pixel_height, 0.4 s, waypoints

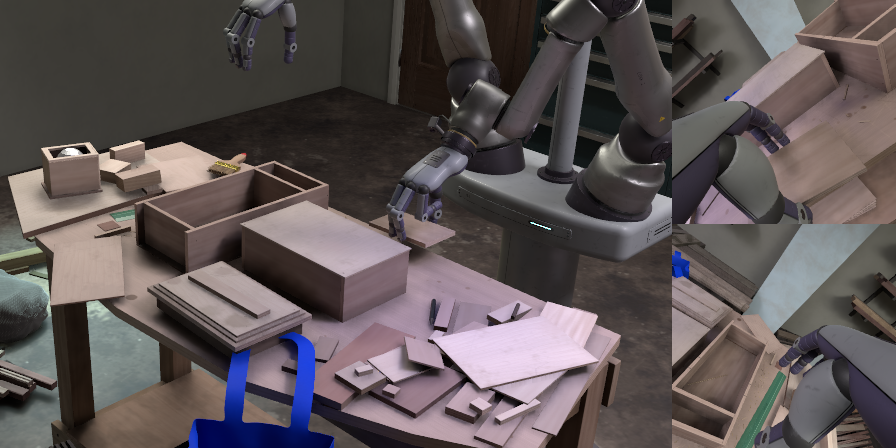R -108 496 1765, -3 100 -4, -78 -4 -63, 84, tips 17 2 137, 27 102 139, 6 102 138, -16 102 134. L 171 742 1585, -7 99 -7, 72 10 68, 75, tips 17 -3 137, 26 -95 138, 5 -95 137, -11 -29 83. Camera 790, 2 42 91, 100 -4 0

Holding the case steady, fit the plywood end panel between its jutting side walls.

R285061297492476507482t500516500i499491500m500493500r500497500 L416187124513490496485t500488500i499507500m500507500r500502492
